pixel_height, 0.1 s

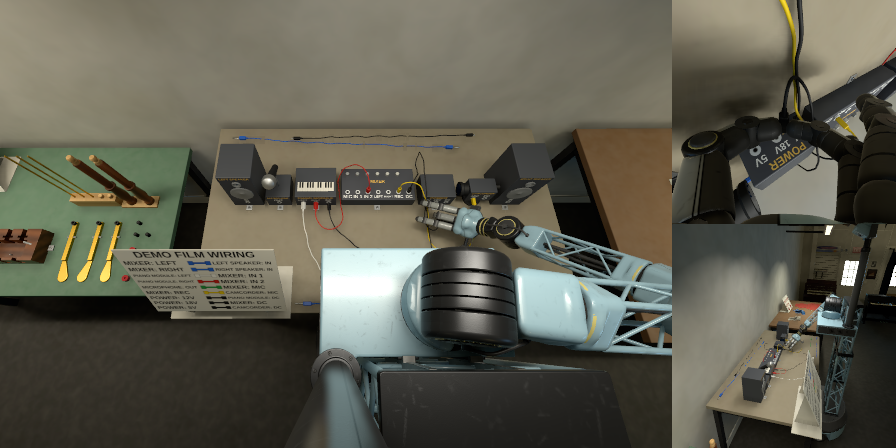R 396 1069 443, -51 72 48, -82 -58 0, 4, tips 0 -15 158, 30 94 177, 0 13 160, -30 94 177. Base. Head 0 69. Camera 1114, 0 93 36, 100 0 0

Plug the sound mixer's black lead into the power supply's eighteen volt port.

R437217030500500499496t500518488i500500500m500473481r500501499 B500500500 E500499
